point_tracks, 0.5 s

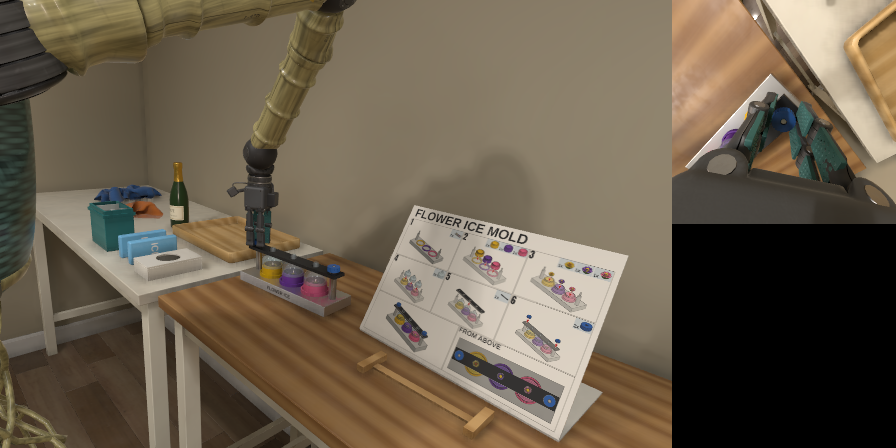R -212 38 1167, -7 96 26, 21 -24 95, 28. Base. Camera 451, 6 -97 -25
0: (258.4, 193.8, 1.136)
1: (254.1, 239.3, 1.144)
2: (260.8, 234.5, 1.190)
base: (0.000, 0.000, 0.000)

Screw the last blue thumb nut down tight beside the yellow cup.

0: (259.0, 194.0, 1.134)
1: (251.9, 238.3, 1.152)
2: (264.7, 236.2, 1.177)
